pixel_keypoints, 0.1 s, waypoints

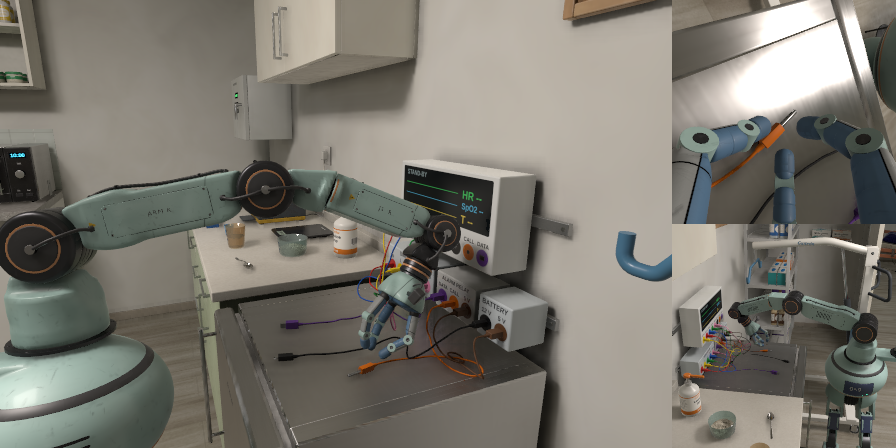R 74 233 807, -50 85 -14, -79 -39 47, 26, tips 0 -21 147, 18 11 147, -18 11 146. Base. Camera 483, 0 -97 -24

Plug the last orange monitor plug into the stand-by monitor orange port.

R568611507549701505527679505t500500500i500500500m499500500 B501500500
